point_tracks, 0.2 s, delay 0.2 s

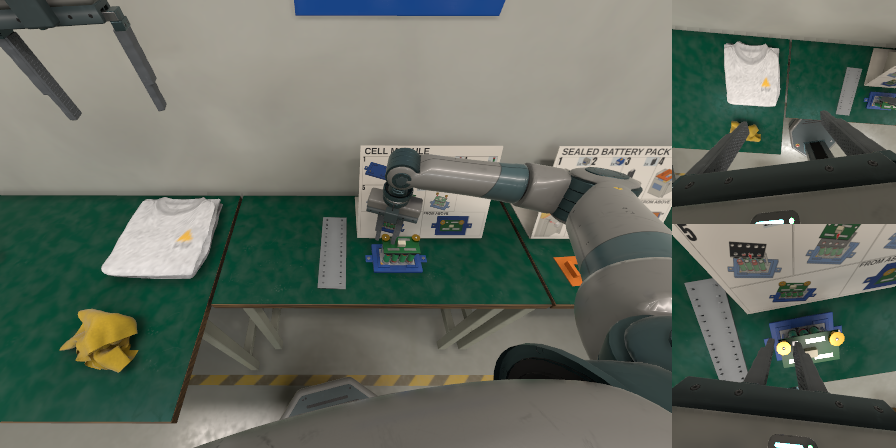R 147 39 768, 1 61 79, 95 25 -20, 34. L -379 -204 450, 0 61 79, 98 -17 13, 128. Base. Camera 1534, 0 -61 -79
0: (391.7, 209.7, 0.673)
1: (375.8, 233.7, 0.774)
2: (394.0, 238.6, 0.763)
10: (56.3, 19.3, 0.355)
11: (160.9, 100.1, 0.460)
12: (67.4, 109.7, 0.440)
base: (0.000, 0.000, 0.000)

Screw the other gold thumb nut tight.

0: (391.9, 209.7, 0.673)
1: (378.3, 241.1, 0.758)
2: (391.1, 231.3, 0.779)
